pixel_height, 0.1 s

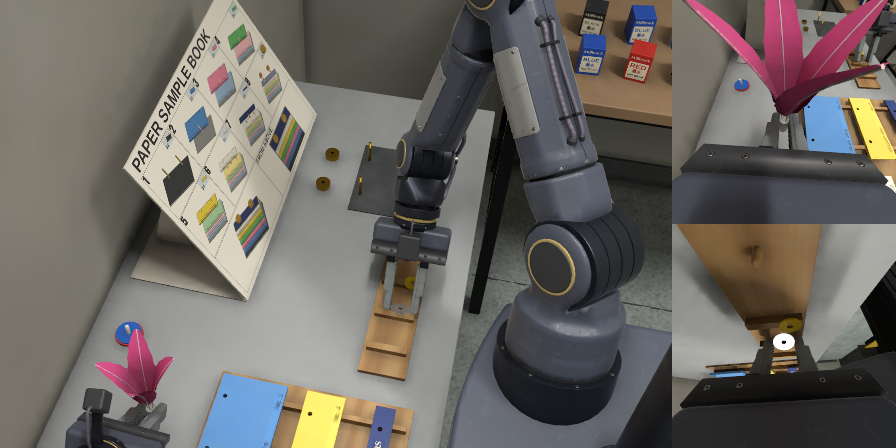R 96 1108 747, -14 78 -61, 97 0 -23, 30. L -238 1030 527, 22 57 79, 96 0 -27, 12. Base. Camera 1134, 0 78 63, 100 0 0

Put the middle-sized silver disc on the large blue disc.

R401299029500500500497 L150411104500500500488 B500500500
